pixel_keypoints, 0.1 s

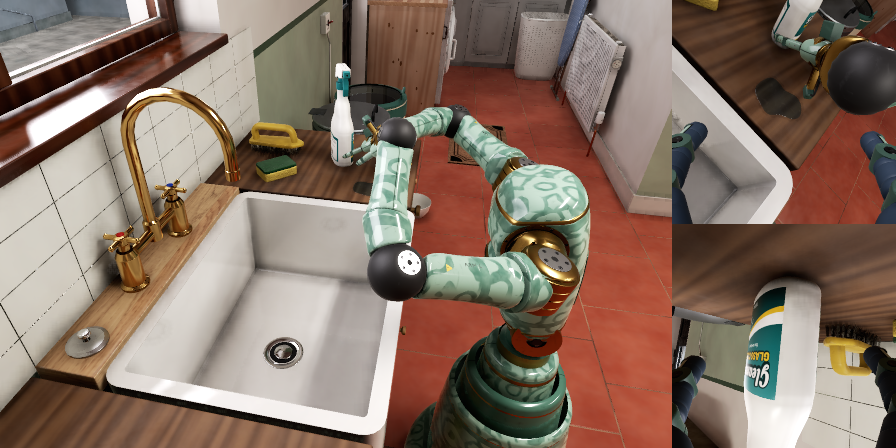R 62 -196 1248, -39 4 92, -83 43 -37, 80, tips 0 -46 96, 0 45 97. L 84 -152 991, -12 -1 99, 82 -56 10, 78, tips 0 45 96, 0 -44 97. Camera 1523, 0 -82 -57

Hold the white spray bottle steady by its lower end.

R539382503537377502501396503t500500501i500500500 L548373525560361517517394526t500500500i500500500
